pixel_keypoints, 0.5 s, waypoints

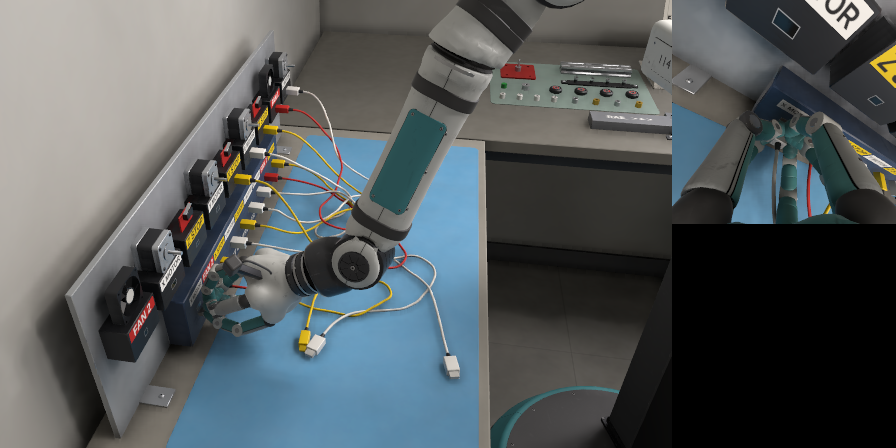R -179 115 917, -85 29 44, 35 -30 89, 6, tips 0 -7 142, 8 -2 141, 5 8 142, -2 16 144, -10 -11 143. Camera 688, -1 -81 -59

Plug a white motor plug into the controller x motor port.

R441585502364627486384604516t500528474i464511459m477468457r520459454l537524455
